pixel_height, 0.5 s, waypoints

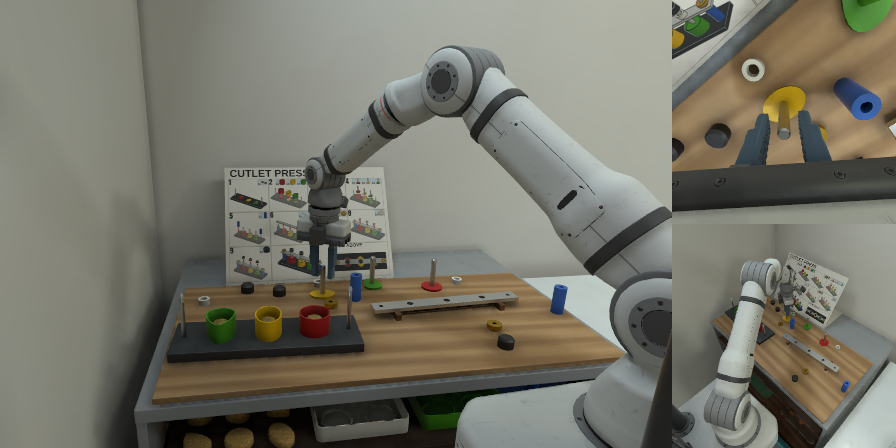R -18 397 958, 0 100 0, 93 0 -37, 28. Base. Camera 469, 1 29 96, 100 -3 0

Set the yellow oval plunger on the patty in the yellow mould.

R322270072500500500472
